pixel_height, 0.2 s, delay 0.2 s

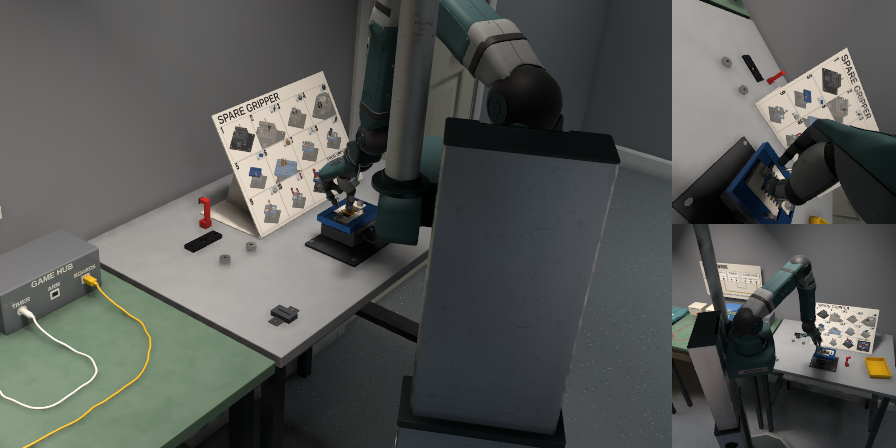R 64 897 1706, 21 95 21, -80 4 60, 12, tips 15 28 125, 15 66 125, 6 43 74. Base. Camera 1017, 3 49 87, 100 -6 0

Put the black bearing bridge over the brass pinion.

R339198129500500500499t500500500i500500500m500500500 B500500500
